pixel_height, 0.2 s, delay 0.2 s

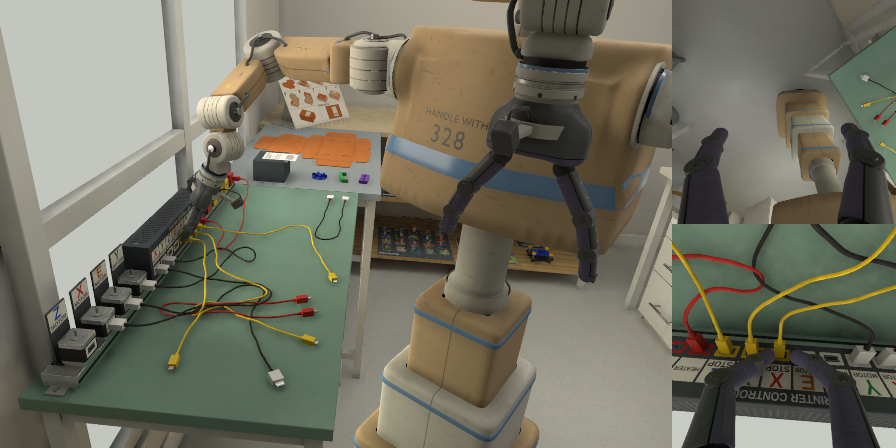R -318 515 1038, -40 91 7, -7 4 -100, 17, tips 0 -18 146, 0 15 146. L 195 220 454, 0 100 0, -77 0 64, 126, tips 0 75 146, 0 -74 147. Base. Camera 583, 2 42 91, 100 -5 0

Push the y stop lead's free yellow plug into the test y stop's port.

R188237096500453494509t500497500i500506501 L513242363 B500500500
